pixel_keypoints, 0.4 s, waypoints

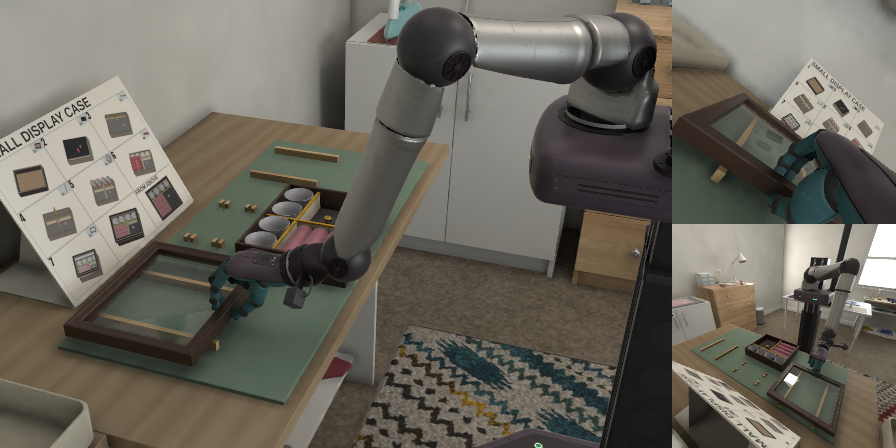R -177 135 1312, -45 69 57, -83 -56 2, 17, tips 15 30 124, 23 62 126, 7 63 126, -10 41 58, -22 40 53. Base. Camera 1599, 0 -87 -49

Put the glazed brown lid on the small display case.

R419527490396607490384596490t502525491i498486495m499485494r500501498l500501498 B500500500
